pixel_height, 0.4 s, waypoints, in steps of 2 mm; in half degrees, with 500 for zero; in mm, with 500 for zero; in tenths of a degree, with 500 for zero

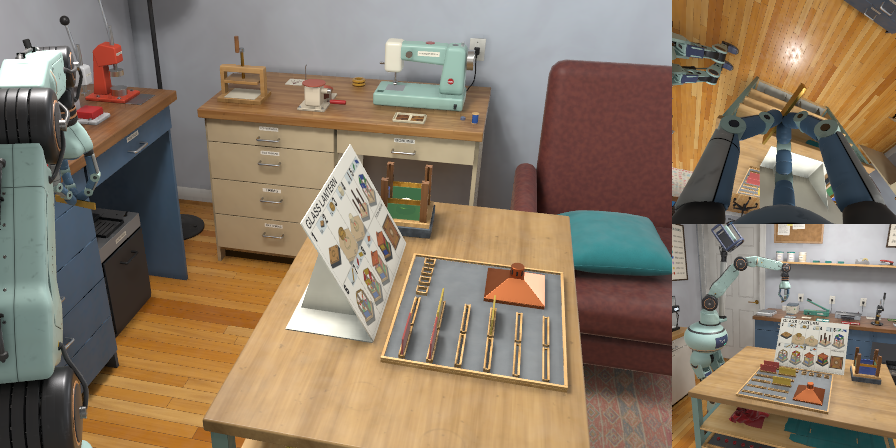R -503 600 1224, 0 100 0, 34 0 94, 1, tips 0 -11 145, 4 4 145, -7 4 144. Base. Camera 1780, 0 48 88, 100 0 0

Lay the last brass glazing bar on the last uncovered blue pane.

R074195591500501500499t500510495i487491491m511494494 B509522478
